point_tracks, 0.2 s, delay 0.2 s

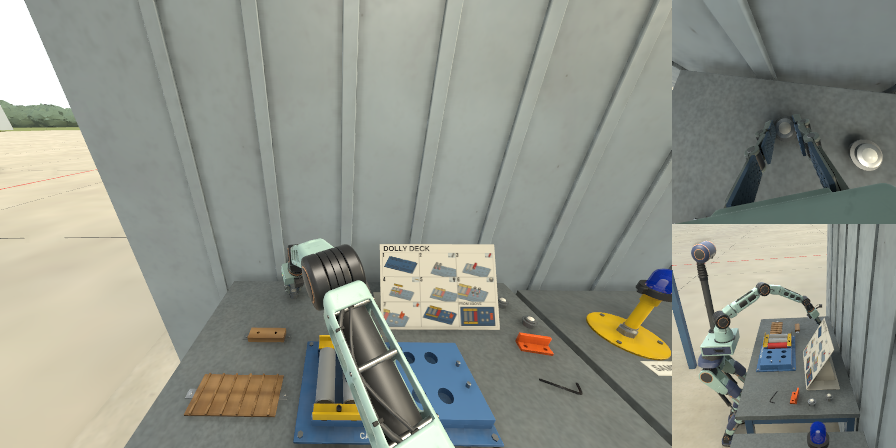R -176 264 929, -21 60 77, 92 -16 37, 32. Base. Camera 664, 0 -91 -41
0: (294.6, 274.4, 0.837)
1: (286.5, 288.3, 0.920)
2: (298.7, 285.0, 0.939)
base: (0.000, 0.000, 0.000)

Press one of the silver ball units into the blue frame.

0: (299.7, 265.5, 0.797)
1: (295.1, 279.8, 0.887)
2: (300.1, 278.6, 0.894)
